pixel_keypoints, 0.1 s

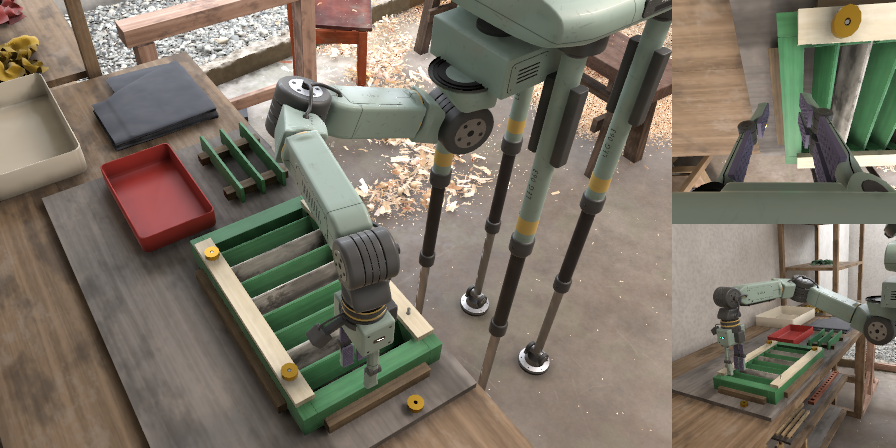R 40 217 995, 1 71 71, -48 -62 63, 38. Base. Camera 981, 0 -71 -71

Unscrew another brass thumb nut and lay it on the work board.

R501636504504731500501683505 B500500500
